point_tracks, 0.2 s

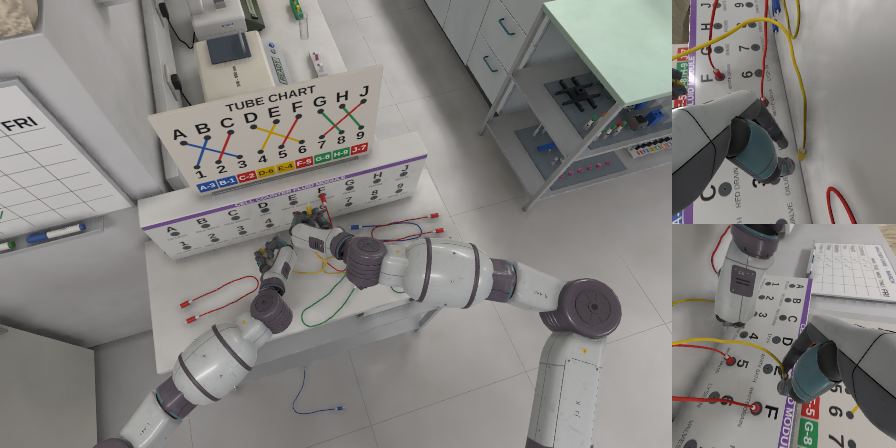R -67 -23 1031, -7 -55 83, -100 2 -7, 0, tips 16 45 153, 25 72 155, 9 56 79. L -209 77 1165, -63 -31 71, -66 70 -28, 8, tips 21 -38 153, 24 -78 155, 9 -54 93. Base. Camera 2002, 0 -44 -90
0: (309.8, 241.6, 0.931)
1: (313.0, 214.1, 1.031)
2: (305.3, 214.3, 1.030)
3: (0.016, 0.045, 0.153)
4: (0.025, 0.072, 0.155)
5: (0.009, 0.056, 0.079)
10: (285.8, 265.2, 1.080)
11: (260.5, 252.7, 1.161)
12: (267.1, 246.0, 1.169)
13: (0.021, -0.038, 0.153)
14: (0.024, -0.078, 0.155)
15: (0.009, -0.054, 0.093)
base: (0.000, 0.000, 0.000)

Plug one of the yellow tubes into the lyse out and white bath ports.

3: (0.019, 0.057, 0.150)
4: (0.026, 0.060, 0.151)
10: (284.7, 267.3, 1.083)
11: (260.2, 253.8, 1.166)
12: (267.1, 247.4, 1.174)
